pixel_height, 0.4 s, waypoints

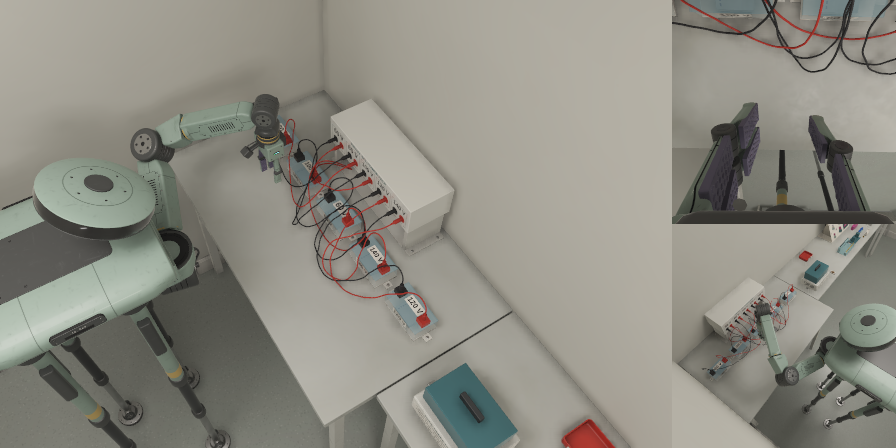R -192 1419 1177, -1 100 0, 54 0 -84, 50. Base. Camera 1669, 0 82 57, 100 0 0

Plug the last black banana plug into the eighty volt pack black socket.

R271170249499500500500 B500500500
